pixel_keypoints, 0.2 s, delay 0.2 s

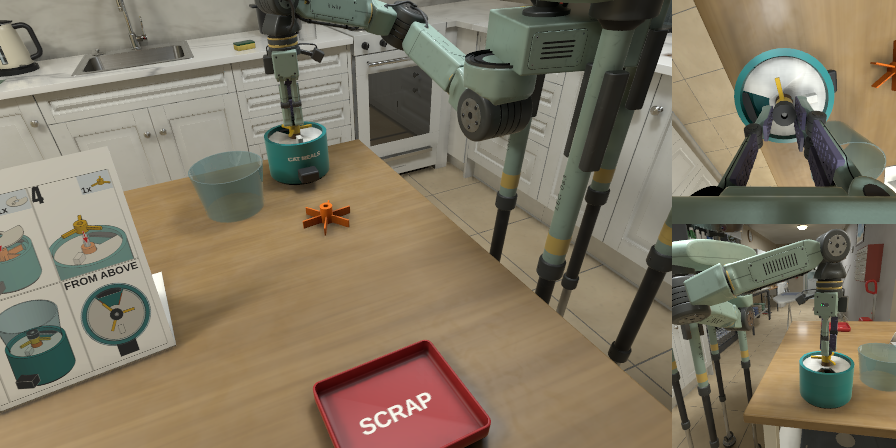R -101 -255 981, 7 83 56, 11 55 -83, 27. Base. Camera 481, -7 -82 -56

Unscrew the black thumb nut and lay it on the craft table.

R449256501455332497457340505 B500500500
